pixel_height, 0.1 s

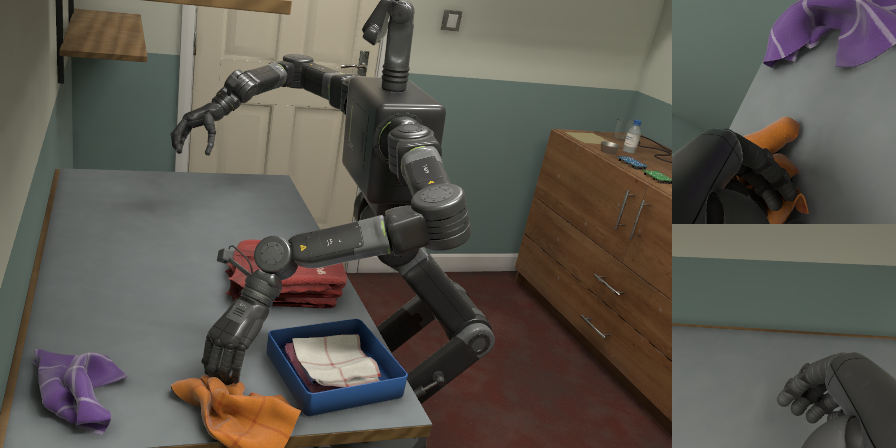R -298 615 1793, 3 82 -57, -100 -1 -6, 60, tips 15 9 125, 21 84 126, 4 85 125, -12 85 122, -28 87 109. L -102 768 1052, -2 100 -3, 52 3 85, 15, tips 16 -34 123, 21 -64 125, 4 -65 125, -13 -62 122, -28 -64 110. Base. Camera 784, 5 40 92, 99 -13 0

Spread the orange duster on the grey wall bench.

R192148168500500500499t500500500i500500500m500500501r500500500l501501500 L222370013501500499499t500501500i500501500m500501500r500501500l500501500 B500500500
